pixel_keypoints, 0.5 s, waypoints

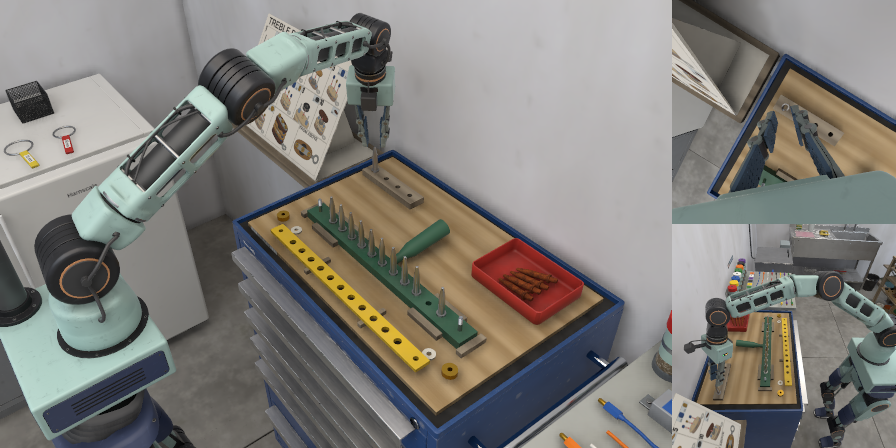R 86 -196 1475, 9 59 80, 99 6 -15, 27. Base. Camera 905, -6 -78 -63

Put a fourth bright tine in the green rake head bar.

R535338526528392525547395525 B500500500
